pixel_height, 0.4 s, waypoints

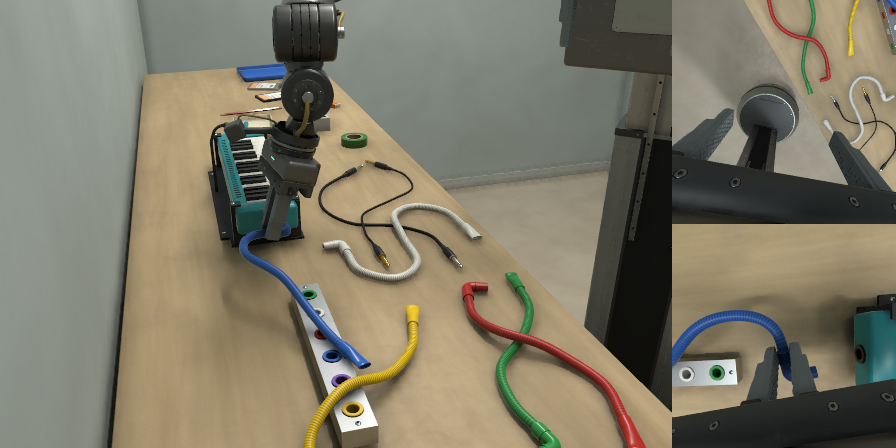R -107 430 885, -29 95 -10, -38 -2 92, 15. L 325 148 783, 0 100 0, -85 0 52, 110. Camera 512, -1 43 90, 100 2 0

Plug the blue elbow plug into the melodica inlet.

R255232061498518504485 L620039363
